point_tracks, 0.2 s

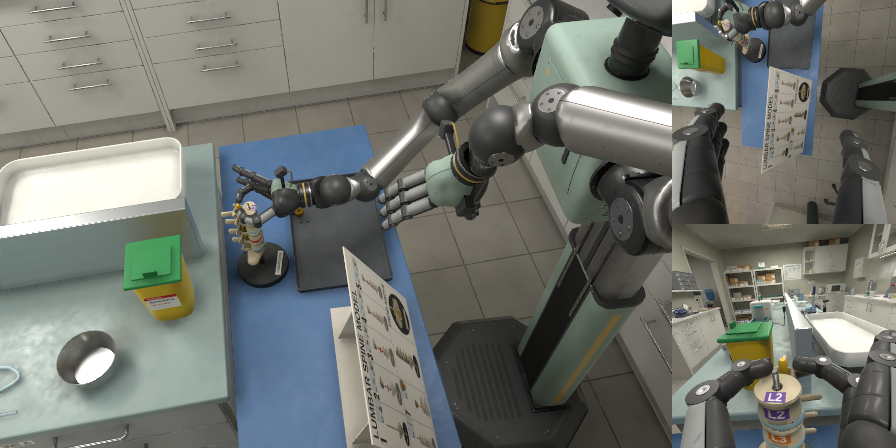R -232 -42 1332, -99 16 -7, -17 -78 61, 19, tips 0 -21 129, 23 100 131, 0 16 130, -23 102 129. L 152 -20 934, -24 39 89, 97 2 25, 126, tips 0 76 145, 23 -74 147, 0 -74 147, -23 -74 147. Base. Camera 1274, -4 -61 -79
0: (286.5, 196.9, 1.340)
1: (236.0, 211.4, 1.320)
2: (234.9, 198.6, 1.344)
3: (0.000, -0.021, 0.129)
4: (0.023, 0.100, 0.131)
5: (0.000, 0.016, 0.130)
6: (-0.023, 0.102, 0.129)
10: (459.9, 176.5, 0.827)
11: (469.0, 212.0, 0.952)
12: (385.8, 209.6, 0.915)
13: (0.000, 0.076, 0.145)
14: (0.023, -0.074, 0.147)
15: (0.000, -0.074, 0.147)
16: (-0.023, -0.074, 0.147)
base: (0.000, 0.000, 0.000)

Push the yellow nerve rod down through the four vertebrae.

0: (286.3, 196.1, 1.337)
1: (235.6, 210.4, 1.317)
2: (234.6, 198.0, 1.341)
3: (0.000, -0.019, 0.129)
4: (0.023, 0.103, 0.128)
5: (0.000, 0.016, 0.131)
6: (-0.023, 0.102, 0.130)
10: (459.8, 176.3, 0.827)
11: (469.0, 211.8, 0.952)
12: (385.8, 209.4, 0.916)
